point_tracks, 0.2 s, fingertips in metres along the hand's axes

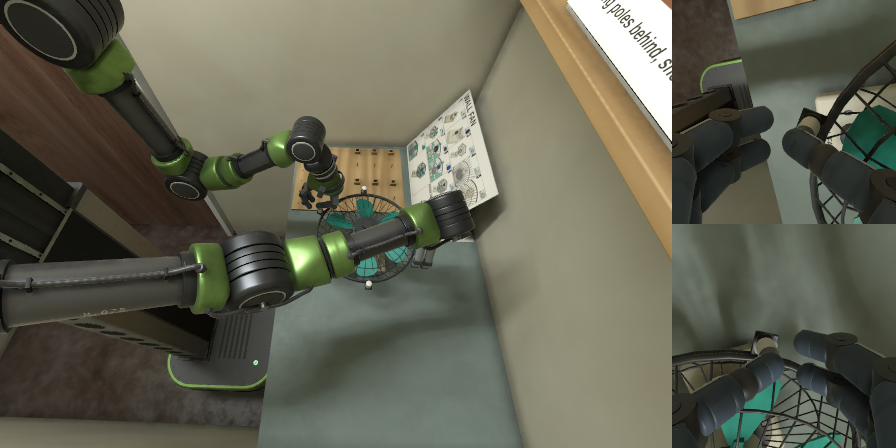R 206 81 751, -2 67 74, -14 74 -66, 6, tips 0 -9 142, 12 15 146, -12 15 146. L -54 -55 832, -26 42 87, 91 40 7, 6, tips 0 8 141, 12 -15 146, -12 -15 147. Base. Camera 877, 0 -51 -86
0: (429.4, 223.5, 0.662)
1: (417.0, 251.3, 0.760)
2: (417.4, 259.7, 0.742)
3 thumb: (0.000, -0.009, 0.142)
4 index: (0.012, 0.015, 0.146)
5 middle: (-0.012, 0.015, 0.146)
10: (325.4, 179.6, 0.727)
11: (319.9, 205.0, 0.833)
12: (311.3, 201.2, 0.831)
13 thumb: (0.000, 0.008, 0.141)
14 index: (0.012, -0.015, 0.146)
15 middle: (-0.012, -0.015, 0.147)
base: (0.000, 0.000, 0.000)

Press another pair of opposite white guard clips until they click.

0: (425.9, 228.2, 0.679)
1: (413.6, 253.4, 0.780)
2: (414.1, 265.0, 0.756)
3 thumb: (0.000, -0.019, 0.146)
4 index: (0.012, 0.015, 0.147)
5 middle: (-0.012, 0.015, 0.147)
10: (326.5, 183.5, 0.740)
11: (322.3, 208.8, 0.846)
12: (310.1, 203.3, 0.842)
13 thumb: (0.000, 0.020, 0.147)
15 middle: (-0.012, -0.016, 0.147)
